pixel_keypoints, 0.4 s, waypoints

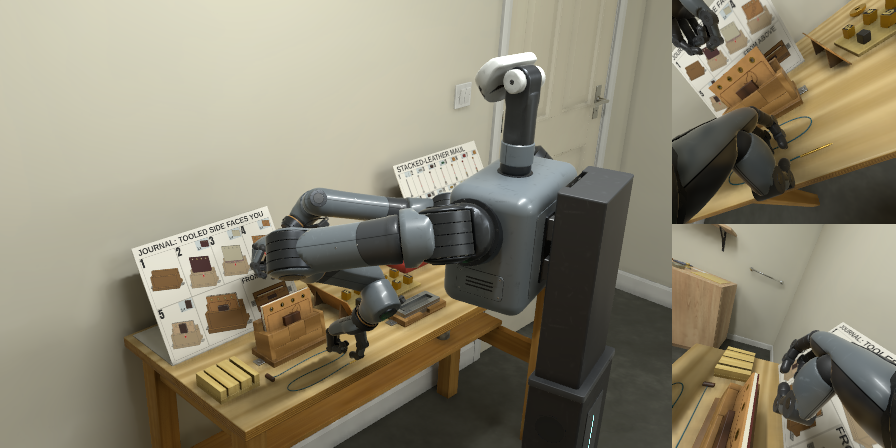R -170 137 1910, -12 99 1, -87 -10 -48, 5, tips 17 31 107, 25 61 109, 6 44 75, -13 40 67. L 27 320 1867, 0 92 40, 82 23 -53, 5, tips 17 -32 108, 25 -61 109, 6 -44 75, -13 -40 67. Base. Camera 1058, 1 -92 -39

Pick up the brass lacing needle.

R437509500436581501424580499t500500500i500501500m500500500r500500500 L511633502516700501506694503t500500500i500500500m500500500r500501499 B500500500
